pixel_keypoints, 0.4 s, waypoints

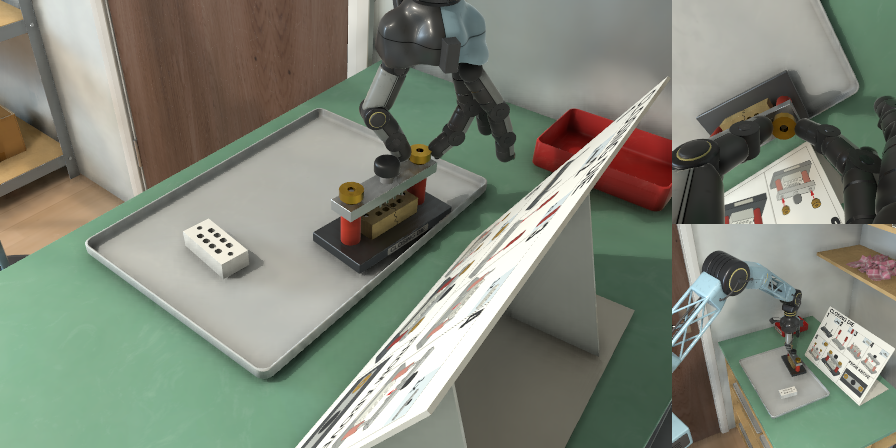R 99 -95 811, -1 78 63, 97 -13 18, 21, tips 0 -23 176, 30 97 176, 0 21 178, -30 95 176. Camera 538, 0 -78 -63

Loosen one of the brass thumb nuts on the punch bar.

R593227495565366508602378481t500498500i500502499m500502499r500501500
